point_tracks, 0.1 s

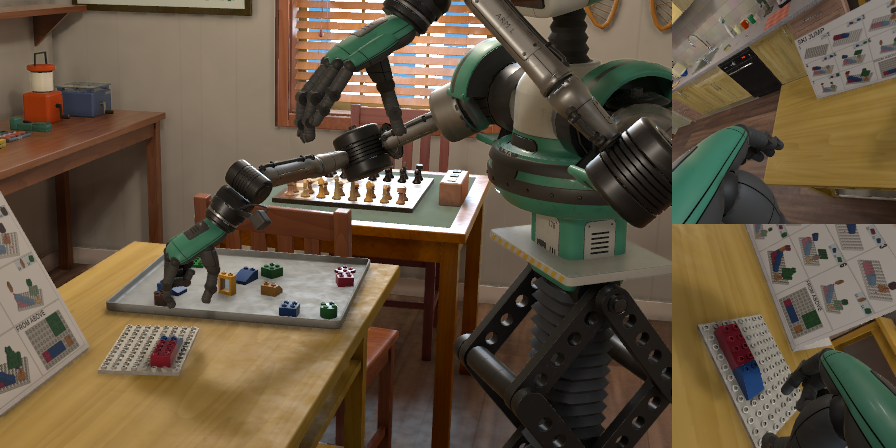R -248 126 1666, -8 92 38, -90 10 -43, 28, tips 15 17 124, 15 77 125, 6 44 74, -10 41 65, -22 40 59. L 20 -114 1177, -2 96 26, 96 -6 27, 96, tips 15 12 123, 21 -106 124, 4 -106 125, -13 -107 122, -28 -104 102. Base. Camera 637, 2 -97 -26
0: (189.7, 232.3, 1.620)
1: (201.7, 295.7, 1.676)
2: (174.3, 299.5, 1.655)
3: (0.015, 0.017, 0.124)
4: (0.015, 0.077, 0.125)
5: (0.006, 0.044, 0.074)
6: (-0.010, 0.041, 0.065)
7: (-0.022, 0.040, 0.059)
10: (353.6, 24.5, 1.145)
11: (397.3, 125.4, 1.193)
12: (304.2, 128.5, 1.161)
13: (0.015, 0.012, 0.123)
14: (0.021, -0.106, 0.124)
15: (0.004, -0.106, 0.125)
16: (-0.013, -0.107, 0.122)
17: (-0.028, -0.104, 0.102)
base: (0.000, 0.000, 0.000)

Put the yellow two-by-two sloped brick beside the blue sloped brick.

0: (198.0, 230.5, 1.640)
1: (207.3, 293.0, 1.697)
2: (182.3, 298.2, 1.670)
6: (-0.010, 0.040, 0.066)
7: (-0.022, 0.039, 0.060)
10: (353.7, 24.6, 1.146)
11: (397.4, 125.5, 1.193)
12: (304.4, 128.6, 1.161)
